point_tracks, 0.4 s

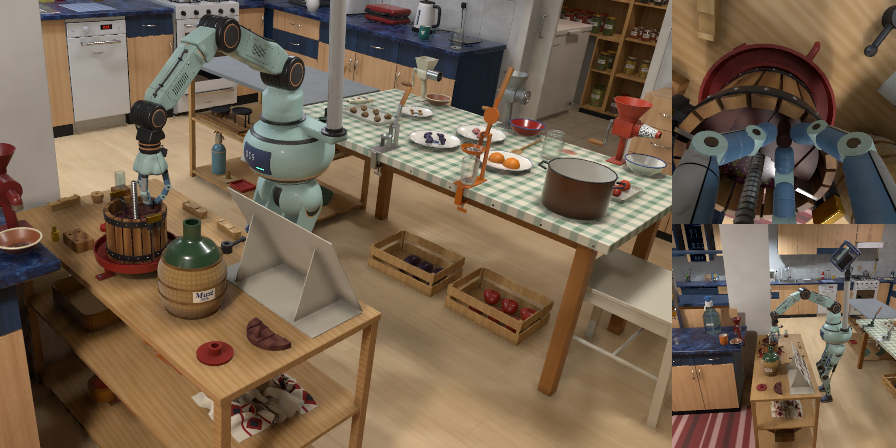R -531 -70 1898, -9 90 44, 77 34 -54, 14, tips 0 -16 146, 13 8 145, -12 7 146. Base. Camera 1021, 8 -89 -44
0: (149.3, 159.7, 1.846)
1: (147.1, 196.9, 1.908)
2: (154.3, 200.7, 1.889)
3: (0.000, -0.016, 0.146)
4: (0.013, 0.008, 0.145)
5: (-0.012, 0.007, 0.146)
base: (0.000, 0.000, 0.000)

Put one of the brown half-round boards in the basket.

0: (149.3, 158.2, 1.844)
1: (146.8, 195.3, 1.906)
2: (154.7, 199.4, 1.886)
4: (0.017, 0.009, 0.146)
5: (-0.012, 0.008, 0.146)
